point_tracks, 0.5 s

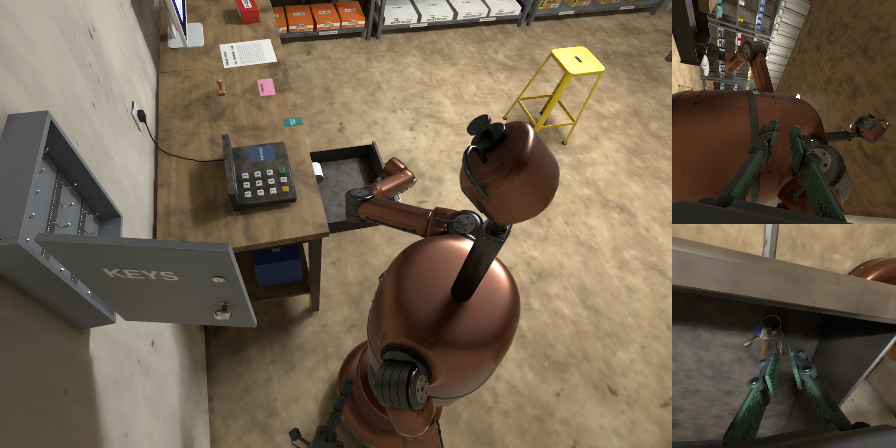R 162 -50 1841, -32 68 66, 61 68 -41, 20. L 28 443 1072, 41 -90 18, -1 -20 -98, 22. Camera 1528, 5 -55 -84
0: (380.3, 193.1, 1.762)
1: (367.3, 209.2, 1.849)
2: (373.0, 215.0, 1.833)
10: (326.9, 431.9, 1.051)
11: (345.4, 389.3, 1.052)
12: (345.2, 386.2, 1.093)

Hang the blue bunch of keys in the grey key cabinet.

0: (380.3, 193.1, 1.762)
1: (368.7, 210.7, 1.846)
2: (371.6, 213.6, 1.837)
10: (326.9, 431.9, 1.051)
11: (345.4, 389.4, 1.052)
12: (345.2, 386.2, 1.093)
